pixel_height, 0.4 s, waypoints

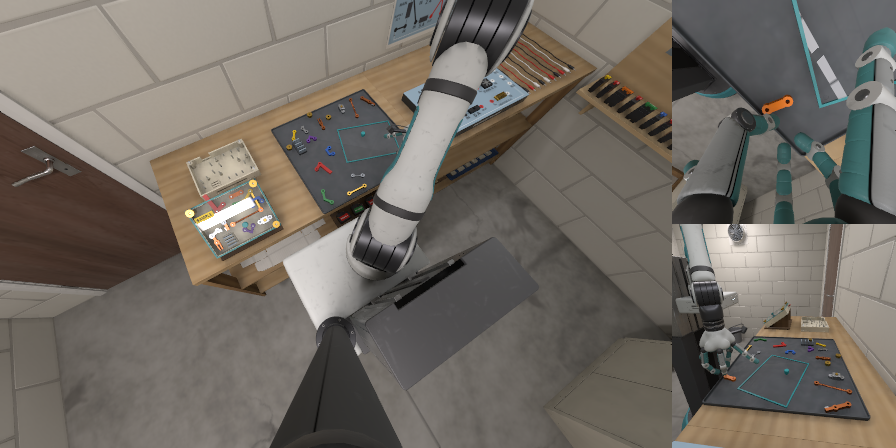R 293 752 599, 0 100 0, 88 0 48, 28, tips 0 -22 147, 111 -36 131, 13 18 146, -13 18 147, -111 -36 131. Base. Camera 825, 0 93 36, 100 0 0

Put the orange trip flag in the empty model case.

R406155063500500500500t500500500i503499497m500500500r500500500l497499497
